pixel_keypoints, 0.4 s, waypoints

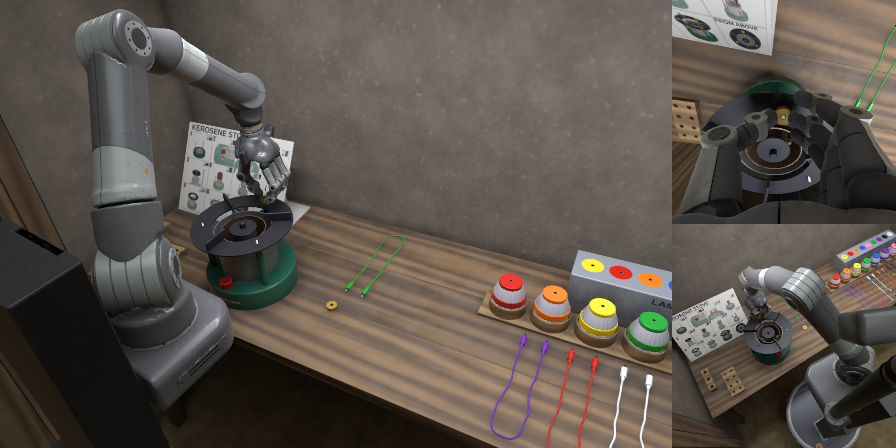R -193 -88 1411, 10 81 58, 92 15 -37, 13, tips 0 -21 175, 30 21 178, 0 16 175, -30 21 178. Base. Camera 1764, -8 -81 -58

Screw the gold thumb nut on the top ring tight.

R418383489418440493436445487t500490501i500507500m500512503r500507500
